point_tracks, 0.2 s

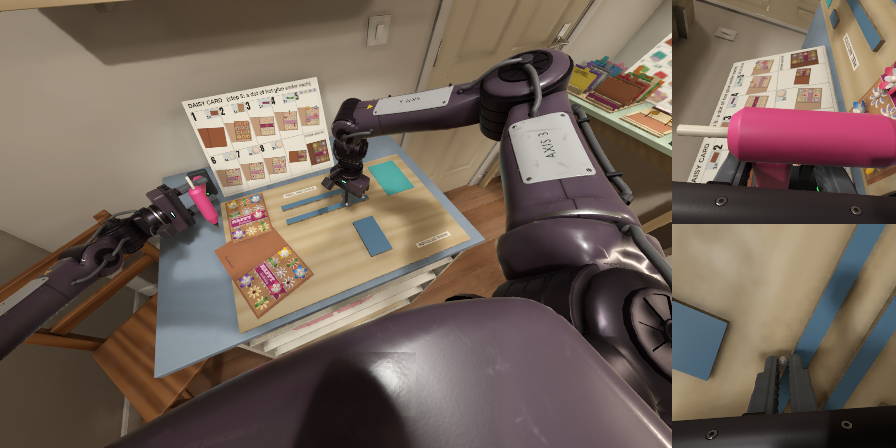R 39 -73 726, 0 57 82, -78 -51 35, 9. L -357 -95 620, 59 -59 55, 8 72 69, 48. Base. Head -23 55. Camera 600, 0 -57 -82
0: (348.8, 172.6, 0.627)
1: (350.5, 202.6, 0.721)
2: (343.4, 198.3, 0.731)
10: (161.9, 213.4, 0.555)
11: (211.5, 198.4, 0.643)
12: (199.8, 178.3, 0.597)
base: (0.000, 0.000, 0.000)
head: (-0.395, 0.959)

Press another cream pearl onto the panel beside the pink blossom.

0: (339.0, 182.8, 0.600)
1: (341.9, 212.5, 0.694)
2: (335.1, 208.1, 0.704)
10: (161.6, 213.5, 0.554)
11: (211.2, 198.3, 0.643)
12: (199.6, 178.4, 0.596)
